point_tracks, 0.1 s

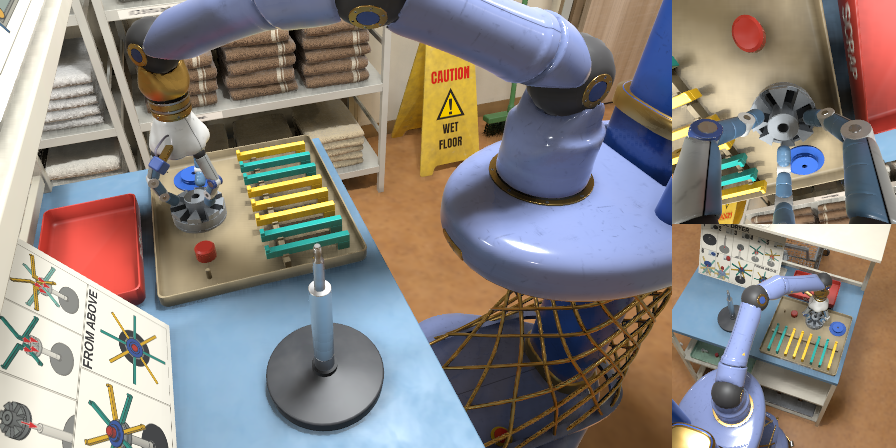R -239 -55 869, 3 75 66, -83 -35 44, 51, tips 0 -34 146, 29 17 147, -29 17 147. Base. Camera 585, -2 -75 -66
0: (176.2, 128.4, 0.789)
1: (208.2, 197.5, 0.853)
2: (178.1, 183.8, 0.884)
3: (0.000, -0.034, 0.146)
4: (0.029, 0.017, 0.147)
5: (-0.029, 0.017, 0.147)
base: (0.000, 0.000, 0.000)

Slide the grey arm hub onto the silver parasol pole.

0: (177.9, 133.2, 0.794)
1: (207.7, 200.8, 0.860)
2: (181.2, 188.6, 0.887)
3: (0.000, -0.030, 0.146)
4: (0.025, 0.014, 0.147)
5: (-0.025, 0.015, 0.147)
